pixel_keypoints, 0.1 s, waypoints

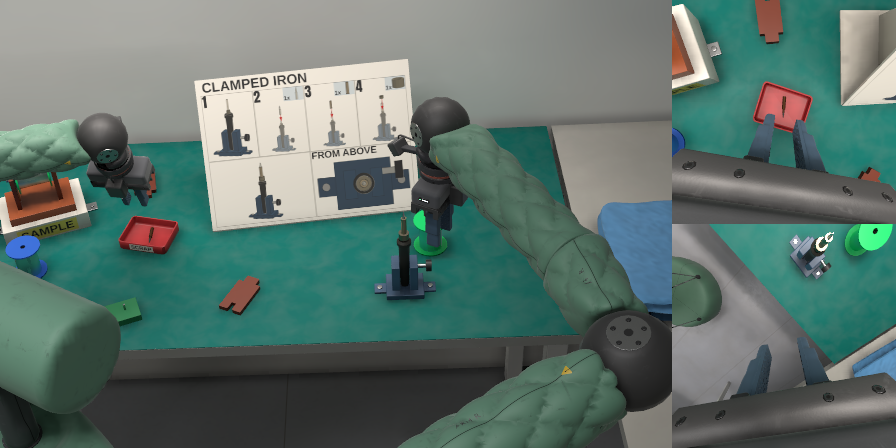R 168 11 1751, 6 75 66, 49 -60 64, 34. L -385 -49 2075, 11 49 87, 98 7 -17, 24. Base. Camera 2228, -6 -75 -66

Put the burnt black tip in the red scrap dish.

R602422501 L280389491308449489286446489 B500500500
